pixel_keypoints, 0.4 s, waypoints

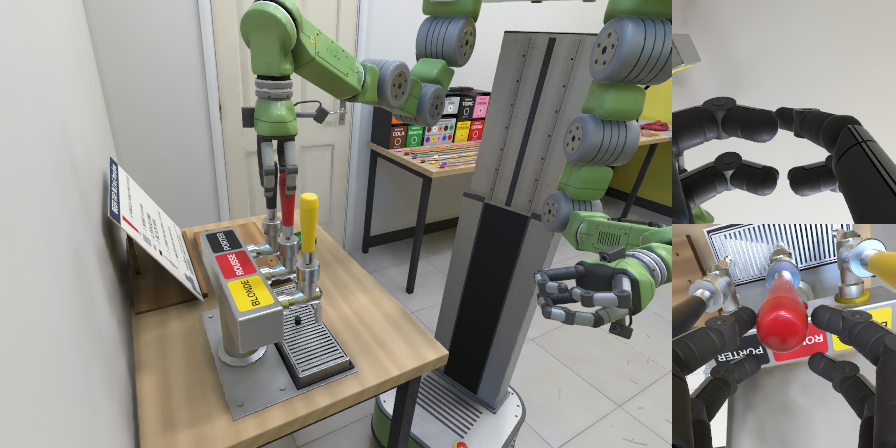R -106 -71 680, -4 89 45, 28 44 -85, 35, tips 18 -25 147, 18 26 146, -18 25 147, -18 -25 147. L 284 115 497, -91 28 -29, 33 10 -94, 0, tips 0 0 147, 18 -11 108, -18 -11 108, -18 11 108. Base. Camera 605, 4 -89 -45

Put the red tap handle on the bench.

R441335522452430512433441529t500500500i500500500m500500500r500500500 L777584500720633500707625500t500500500i500499501m500499500r500500501 B500500500
